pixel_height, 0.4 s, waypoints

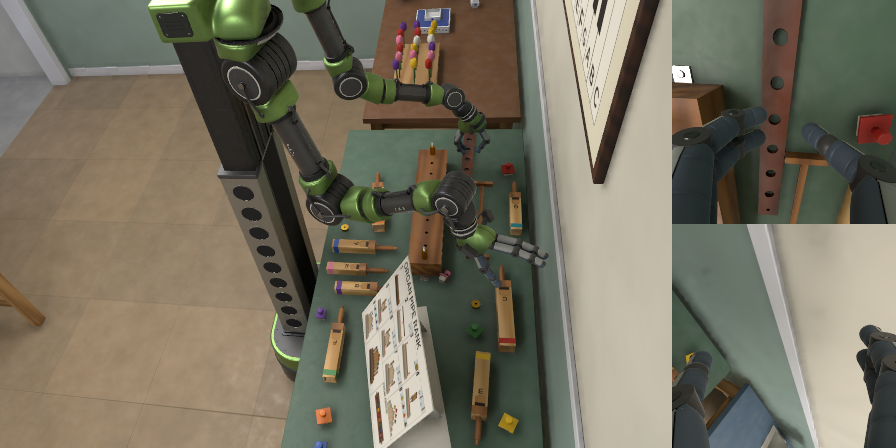R 244 1063 725, 73 55 -40, 51 -84 -21, 126, tips 0 -75 146, 12 74 147, -12 74 147. L 269 1397 1474, 0 100 0, 98 0 -20, 31, tips 0 25 145, 12 -23 147, -12 -24 146. Base. Camera 1481, -11 76 64, 99 14 0

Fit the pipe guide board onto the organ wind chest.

R516270419i500500500m500500500 L470148084500500500578t500547502i500454502m500456502 B500500500
